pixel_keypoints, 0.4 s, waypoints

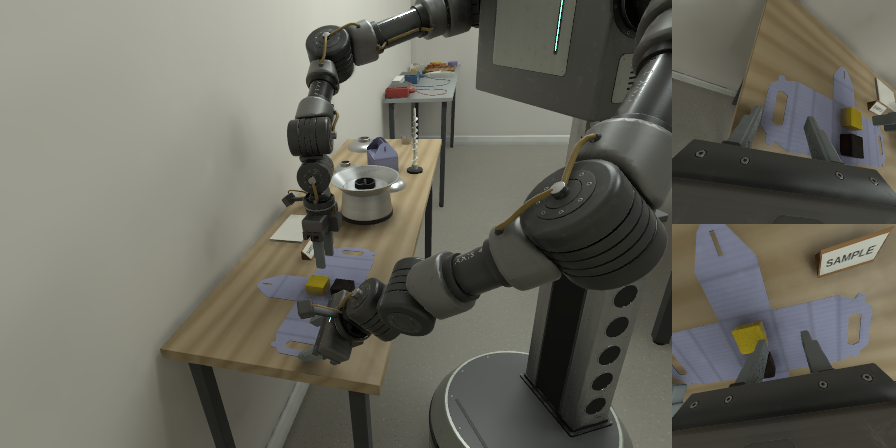R -26 77 998, 8 89 45, 31 -45 83, 47. L -45 212 792, -53 41 75, 26 -75 60, 60. Base. Camera 576, -9 -89 -45

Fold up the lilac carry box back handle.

R505460603506530609512518586 L510646500 B500500500
